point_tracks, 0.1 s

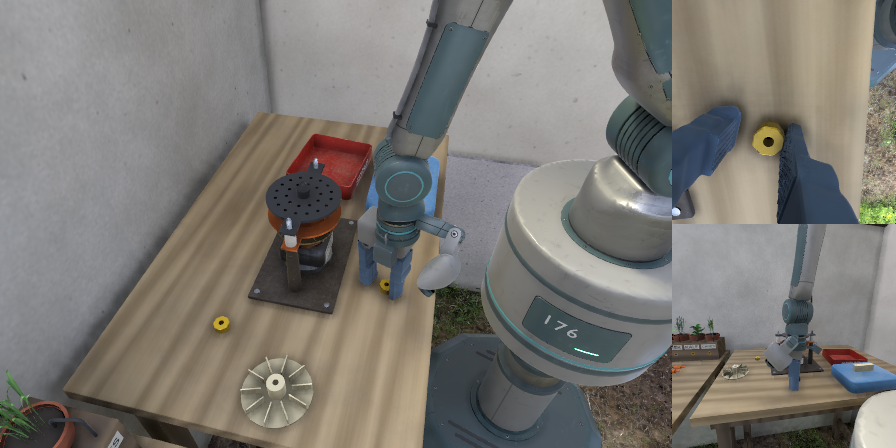R 98 111 762, 4 74 67, 82 36 -44, 38. Base. Camera 620, 0 -72 -69
0: (395.6, 237.1, 0.682)
1: (377.5, 280.1, 0.775)
2: (407.0, 294.2, 0.749)
base: (0.000, 0.000, 0.000)

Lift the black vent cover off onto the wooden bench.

0: (397.9, 232.0, 0.672)
1: (379.2, 276.2, 0.765)
2: (409.2, 290.3, 0.740)
